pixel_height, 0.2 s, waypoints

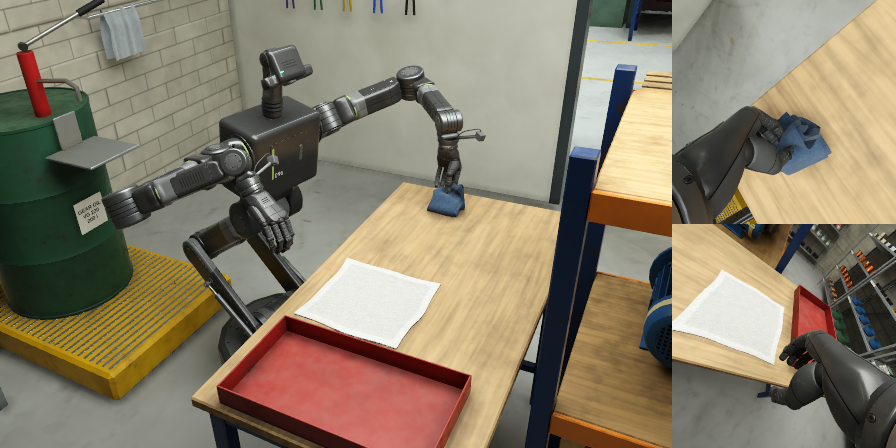R -187 790 1296, 0 100 0, 73 0 -68, 45, tips 15 17 124, 21 76 125, 4 77 125, -12 76 122, -28 79 109. L 313 888 1729, -27 82 -50, -40 -57 -72, 2, tips 18 -42 122, 20 -61 126, 4 -58 125, -13 -54 122, -28 -56 109. Base. Camera 953, -2 50 87, 100 5 0

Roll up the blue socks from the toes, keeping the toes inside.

R276241163500500500501t500500500i500499500m500500500r500500500l500500500 L449190054497500502498t500482492i500515494m501505497r500499500l500498500 B500500500
